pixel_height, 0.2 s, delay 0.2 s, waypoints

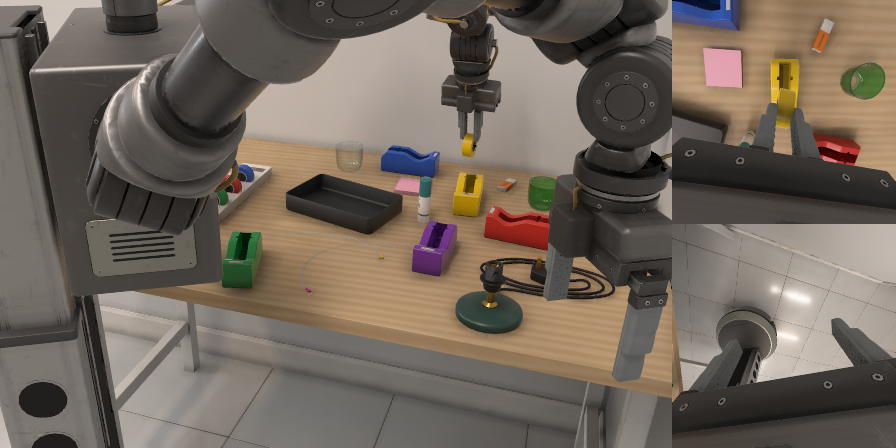R 224 352 509, 0 100 0, 20 0 -98, 110. L 285 491 1400, 11 97 23, 89 0 -45, 18. Base. Camera 659, 0 45 89, 100 -1 0

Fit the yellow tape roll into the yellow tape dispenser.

R588322307 L471130166501480500490 B500500499
